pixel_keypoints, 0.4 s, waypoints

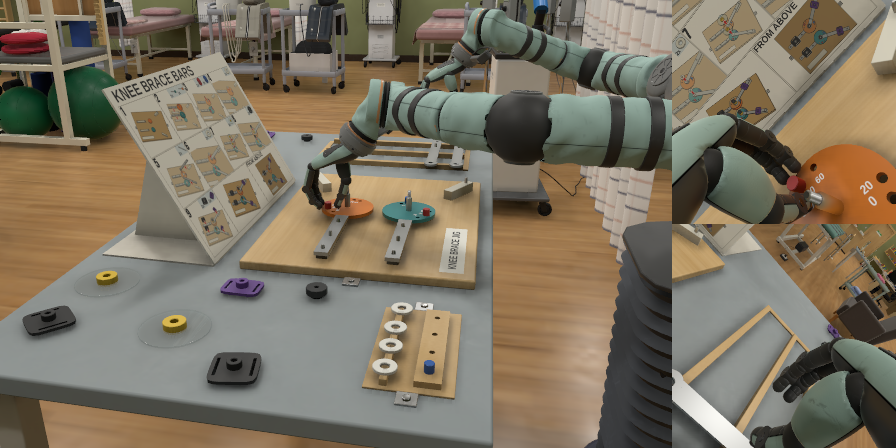R 229 -260 1480, 1 93 37, -97 -7 21, 34, tips 12 16 104, 18 62 105, 3 63 105. L -13 -39 1145, 1 93 37, 98 7 -20, 18, tips 12 -24 104, 20 -54 105, 5 -55 106. Base. Camera 432, -1 -93 -37

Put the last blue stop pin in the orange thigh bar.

R602246500610328500589327500t500500500i500500500m500500500 L491348493503450493479448494t500501500i500498500m500498500 B499500500
